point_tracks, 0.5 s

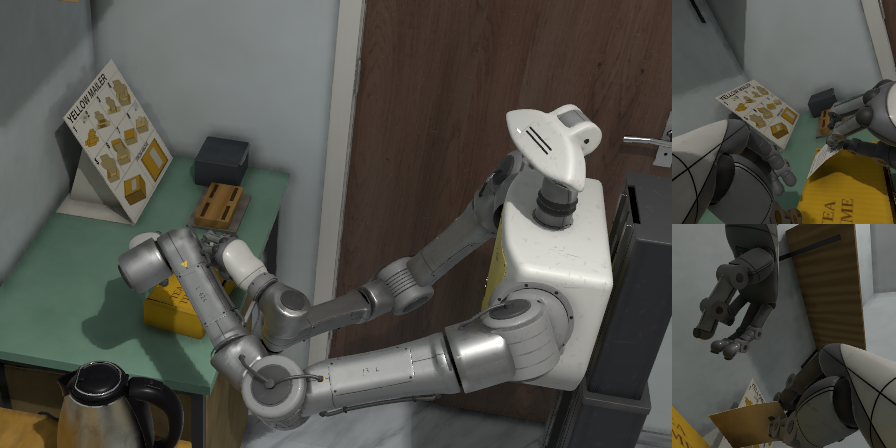R -268 56 1970, -62 -17 77, -33 -83 -45, 0, tips 17 44 134, 26 57 136, 6 58 135, -11 46 60. L -343 95 1894, 3 55 84, 28 80 -53, 22, tips 15 -32 134, 25 -70 135, 7 -70 135, -11 -44 71. Base. Camera 1347, 8 -81 -58
0: (235.9, 262.0, 1.878)
1: (206.4, 254.1, 1.975)
2: (202.6, 246.2, 1.966)
3: (0.017, 0.044, 0.134)
4: (0.026, 0.057, 0.136)
5: (0.006, 0.058, 0.135)
6: (-0.011, 0.046, 0.060)
10: (150.1, 238.8, 1.793)
11: (163.5, 280.1, 1.883)
12: (159.6, 262.6, 1.905)
13: (0.015, -0.032, 0.134)
14: (0.025, -0.070, 0.135)
15: (0.007, -0.070, 0.135)
16: (-0.011, -0.044, 0.071)
base: (0.000, 0.000, 0.000)

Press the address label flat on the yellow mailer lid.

0: (234.2, 267.0, 1.881)
1: (204.9, 258.0, 1.978)
2: (201.1, 250.2, 1.968)
3: (0.014, 0.050, 0.131)
4: (0.025, 0.053, 0.134)
5: (0.007, 0.054, 0.133)
10: (152.5, 230.4, 1.828)
11: (165.5, 271.4, 1.917)
12: (161.6, 254.2, 1.940)
14: (0.026, -0.070, 0.136)
15: (0.007, -0.070, 0.136)
16: (-0.011, -0.044, 0.072)
